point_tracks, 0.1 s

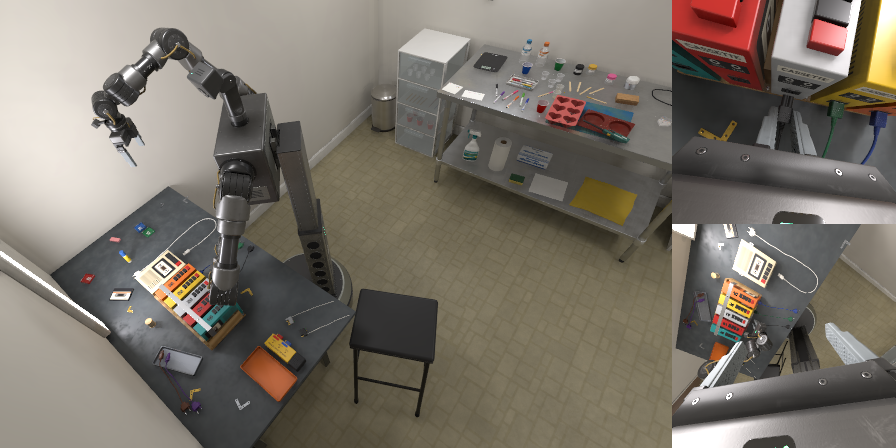R -749 -265 1398, 10 62 78, -8 -78 62, 110. L -520 271 1713, -22 86 46, -79 -43 44, 18. Base. Camera 1511, -10 -62 -78
0: (117.9, 126.2, 1.304)
1: (131.1, 164.1, 1.357)
2: (139.8, 141.3, 1.438)
10: (224.1, 260.6, 1.658)
11: (219.2, 279.8, 1.721)
12: (224.7, 284.0, 1.704)
base: (0.000, 0.000, 0.000)

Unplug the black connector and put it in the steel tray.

0: (118.3, 125.8, 1.305)
1: (131.4, 163.8, 1.358)
2: (140.1, 141.0, 1.439)
10: (224.2, 260.4, 1.658)
11: (220.6, 280.6, 1.717)
12: (223.4, 282.8, 1.708)
base: (0.000, 0.000, -0.001)
